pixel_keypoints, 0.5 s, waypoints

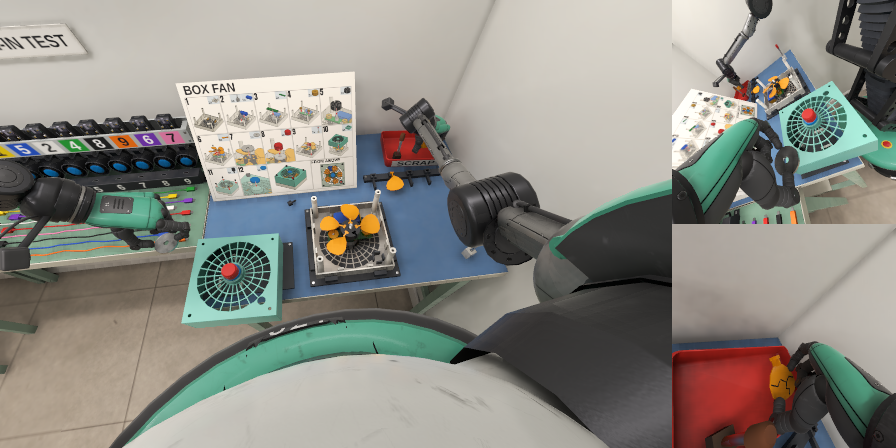R 277 -252 815, 13 43 89, 68 -69 23, 27, tips 17 18 107, 16 76 108, 6 45 65, -10 41 58, -22 41 52. L -335 36 515, 0 51 86, -96 24 -14, 23, tips 17 -20 107, 16 -72 108, 6 -45 63, -10 -43 56, -22 -41 51. Base. Head -15 59. Camera 1421, 1 -50 -86

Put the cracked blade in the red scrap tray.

R590348540580395537586387533t500504499i501496499m500500500r500500500l500500500 L290476500325529502339523498t500494498i501508497m500500500r500500500l500500500 B500500500
